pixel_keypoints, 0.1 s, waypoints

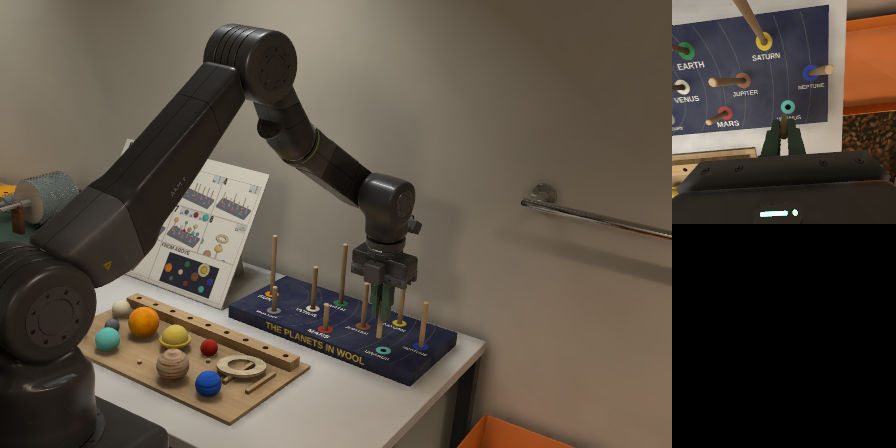R 83 161 1423, -3 91 40, 83 25 -50, 9. Base. Camera 731, 7 -94 -34

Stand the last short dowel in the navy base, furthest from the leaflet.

R553553506545638505554643508 B500500500
